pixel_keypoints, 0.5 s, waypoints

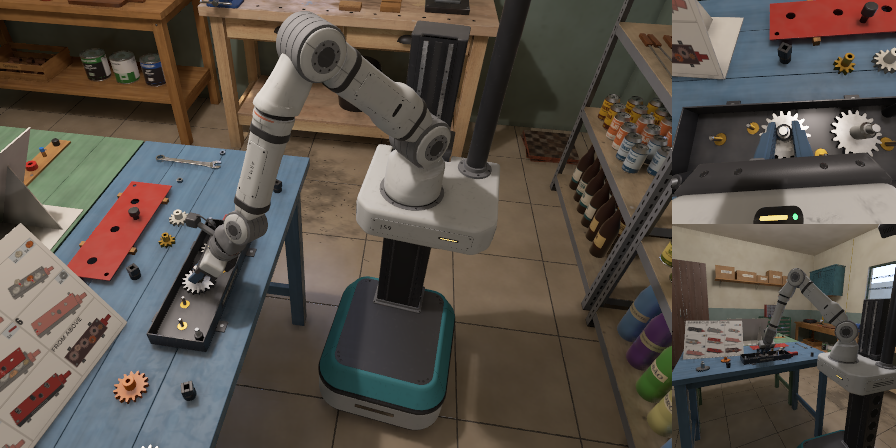R -324 115 1111, -63 51 59, 13 -69 72, 21. Base. Camera 898, 1 -73 -68

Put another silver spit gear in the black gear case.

R387541508360584511364570503 B500500500
